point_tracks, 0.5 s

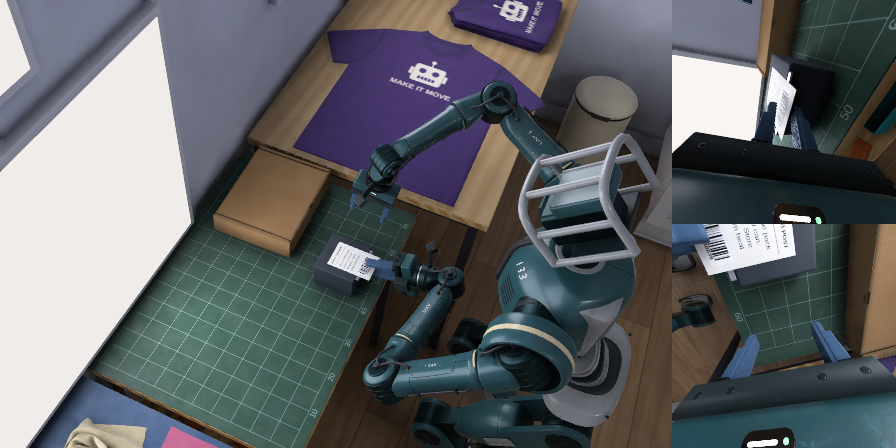R 83 -33 1865, -17 56 81, -91 -41 9, 74. L 91 109 1817, -89 -15 44, 22 69 69, 22. Base. Camera 1579, 6 -61 -79
0: (377.3, 182.2, 1.767)
1: (383.9, 217.6, 1.861)
2: (350.8, 202.9, 1.869)
10: (415.9, 275.1, 1.764)
11: (372.8, 271.6, 1.831)
12: (369.8, 260.8, 1.803)
base: (0.000, 0.000, 0.000)

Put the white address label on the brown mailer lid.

10: (416.0, 274.9, 1.764)
11: (372.4, 269.8, 1.826)
12: (370.3, 262.3, 1.806)
